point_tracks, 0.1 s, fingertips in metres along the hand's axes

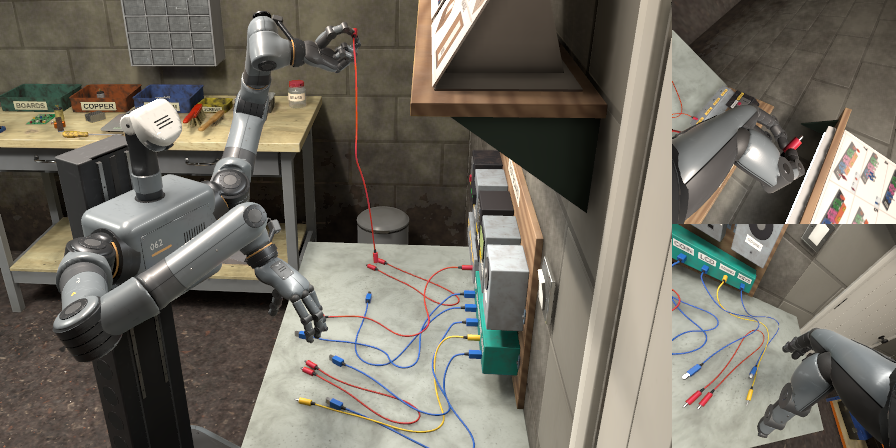R -80 192 1411, 3 89 45, 82 23 -52, 96, tips 17 -13 122, 29 106 123, 6 107 125, -18 107 121. L 52 -438 1649, 88 -39 -29, -45 -42 -79, 0, tips 31 -34 107, 25 -55 110, 6 -45 64, -14 -43 56. Base. Camera 1002, -3 -89 -45
0: (291.8, 266.6, 1.357)
1: (272.7, 309.8, 1.441)
2: (318.5, 327.3, 1.381)
3 thumb: (0.017, -0.013, 0.122)
4 index: (0.029, 0.106, 0.123)
5 middle: (0.006, 0.107, 0.125)
6 ring: (-0.018, 0.107, 0.121)
10: (312.7, 59.7, 1.683)
11: (355.2, 33.7, 1.641)
12: (358.8, 39.1, 1.657)
13 thumb: (0.031, -0.034, 0.107)
14 index: (0.025, -0.055, 0.110)
15 middle: (0.006, -0.045, 0.064)
16 ring: (-0.014, -0.043, 0.056)
base: (0.000, 0.000, 0.000)

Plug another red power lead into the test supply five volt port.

0: (291.8, 266.7, 1.357)
1: (272.7, 309.8, 1.441)
2: (318.5, 327.4, 1.381)
10: (308.4, 66.2, 1.686)
11: (350.4, 41.4, 1.639)
12: (354.3, 46.7, 1.655)
13 thumb: (0.030, -0.053, 0.097)
14 index: (0.024, -0.037, 0.096)
16 ring: (-0.013, -0.043, 0.056)
